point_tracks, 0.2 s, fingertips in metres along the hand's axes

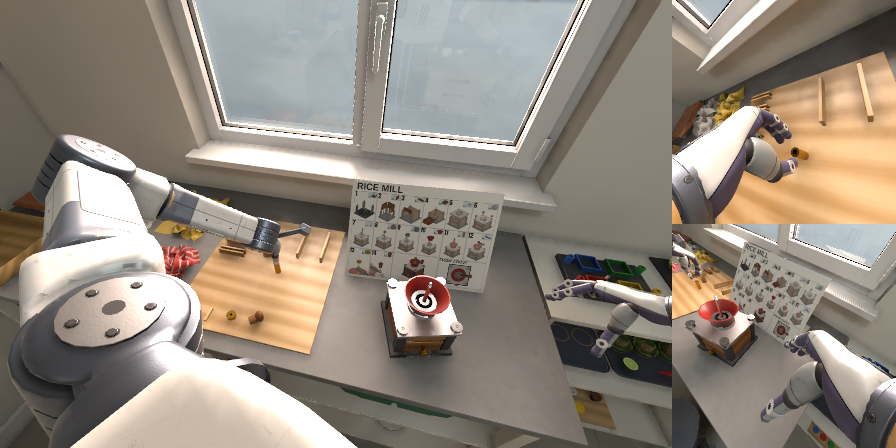R 469 191 567, -43 70 57, -17 -68 71, 96, tips 15 -12 123, 21 106 124, 4 106 125, -13 107 122, -28 104 102. L -183 97 867, 0 73 69, 29 66 -69, 31, tips 15 -24 124, 24 -70 126, 7 -70 125, -10 -40 66, -21 -39 59. Base. Camera 754, 0 -72 -69
0: (635.1, 284.8, 0.499)
1: (597.1, 349.4, 0.526)
2: (552.2, 294.9, 0.609)
3 thumb: (0.015, -0.012, 0.123)
4 index: (0.021, 0.106, 0.124)
5 middle: (0.004, 0.106, 0.125)
6 ring: (-0.013, 0.107, 0.122)
7 little: (-0.028, 0.104, 0.102)
10: (267.6, 226.5, 0.785)
11: (275.3, 261.5, 0.849)
12: (272.9, 248.9, 0.885)
13 thumb: (0.015, -0.024, 0.124)
14 index: (0.024, -0.070, 0.126)
15 middle: (0.007, -0.070, 0.125)
16 ring: (-0.010, -0.040, 0.066)
17 little: (-0.021, -0.039, 0.059)
base: (0.000, 0.000, 0.000)

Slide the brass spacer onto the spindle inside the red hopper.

0: (635.2, 284.9, 0.499)
1: (597.1, 349.5, 0.526)
2: (552.2, 295.0, 0.609)
10: (267.9, 228.4, 0.790)
11: (275.5, 263.1, 0.855)
12: (273.1, 250.5, 0.890)
15 middle: (0.007, -0.071, 0.125)
